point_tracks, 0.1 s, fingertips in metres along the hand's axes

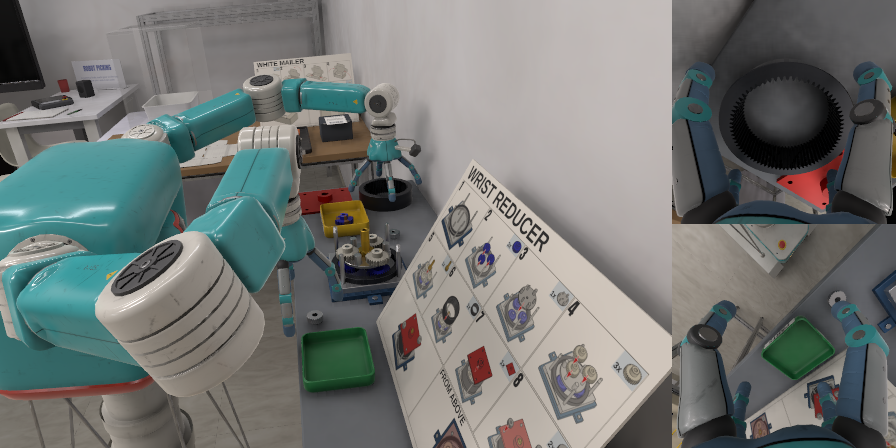R -66 105 719, 7 90 44, 99 -9 4, 121, tips 0 -67 123, 67 0 123, 0 67 123, -67 0 124. L 122 -93 1264, 8 89 44, 11 43 -90, 126, tips 0 84 116, 84 0 116, 0 -83 116, -84 0 116. Base. Camera 510, -8 -90 -43
0: (278.5, 221.0, 0.667)
1: (238.2, 302.5, 0.716)
2: (338.2, 292.4, 0.722)
3 thumb: (0.000, -0.067, 0.123)
4 index: (0.067, 0.000, 0.123)
5 middle: (0.000, 0.067, 0.123)
6 ring: (-0.067, 0.000, 0.124)
10: (382.6, 138.7, 1.211)
11: (390.3, 197.0, 1.198)
12: (378.9, 175.3, 1.329)
13 thumb: (0.000, 0.084, 0.116)
14 index: (0.084, 0.000, 0.116)
15 middle: (0.000, -0.083, 0.116)
16 ring: (-0.084, 0.000, 0.116)
base: (0.000, 0.000, 0.000)

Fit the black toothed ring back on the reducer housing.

0: (278.3, 220.9, 0.667)
1: (238.0, 302.4, 0.717)
2: (338.0, 292.3, 0.722)
10: (382.6, 140.5, 1.213)
11: (390.3, 198.7, 1.200)
12: (378.9, 176.9, 1.331)
15 middle: (0.000, -0.084, 0.116)
16 ring: (-0.083, 0.000, 0.116)
